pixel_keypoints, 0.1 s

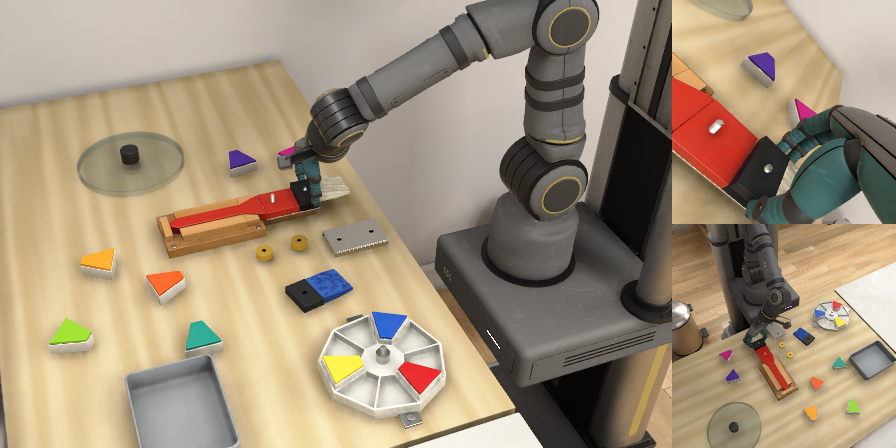R -41 -58 1351, 0 78 63, -31 -60 74, 44, tips 13 9 105, 18 65 105, 3 66 106. Base. Camera 843, 0 -78 -63

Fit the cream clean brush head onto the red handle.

R472353504478463508468436499t501523496i499485497m500492498 B500500500
